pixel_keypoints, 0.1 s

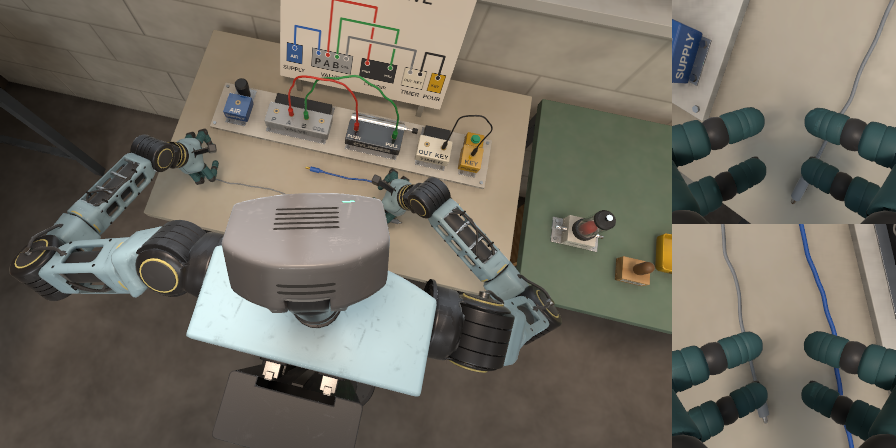R 113 -69 1114, -38 -6 92, 45 -88 12, 22, tips 19 -19 109, 19 19 109, -19 19 109, -19 -19 109. L -328 -175 1143, 31 -10 95, 18 98 5, 21, tips 19 19 109, 19 -19 109, -19 -19 109, -19 19 109. Base. Camera 1136, 0 -27 -96

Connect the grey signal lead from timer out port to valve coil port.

R564459501543478504548457506t500500500i500500500m500500500r500500500 L343391504368414505368396509t500500500i500499500m500500501r500501500 B500500500
